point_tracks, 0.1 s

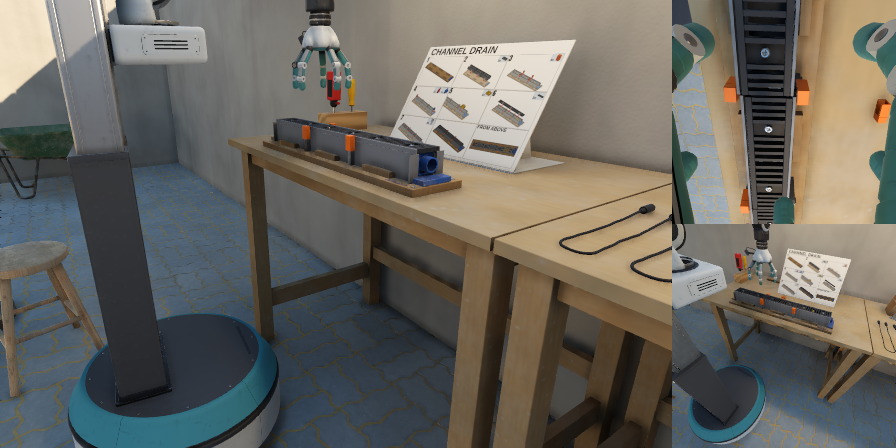R -41 -394 1244, 1 94 34, 94 11 -33, 139, tips 0 -78 147, 74 -24 147, 45 62 147, -46 63 147, -74 -24 146. Base. Camera 1100, -1 -94 -34
0: (319.5, 36.9, 1.204)
1: (294.7, 82.9, 1.271)
2: (347.0, 83.2, 1.218)
3: (0.000, -0.078, 0.147)
4: (0.074, -0.024, 0.147)
5: (0.045, 0.062, 0.147)
6: (-0.046, 0.063, 0.147)
7: (-0.074, -0.024, 0.146)
base: (0.000, 0.000, 0.000)

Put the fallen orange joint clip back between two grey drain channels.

0: (319.5, 36.9, 1.203)
1: (299.1, 82.9, 1.266)
2: (342.4, 83.2, 1.222)
3: (0.000, -0.057, 0.150)
4: (0.061, -0.020, 0.149)
5: (0.037, 0.051, 0.149)
6: (-0.038, 0.052, 0.149)
7: (-0.061, -0.020, 0.148)
